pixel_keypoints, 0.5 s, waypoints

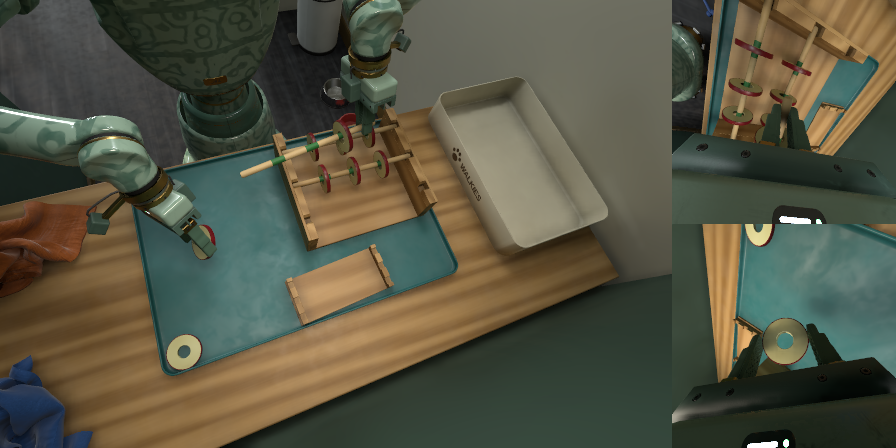R -252 32 596, 24 63 73, -79 -31 53, 61. L 56 -198 656, 1 54 84, 50 72 -47, 10. Base. Camera 1527, 12 -34 -93

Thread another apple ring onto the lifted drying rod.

R311403471383472460368453479 L531267500530356503524347496 B500500500
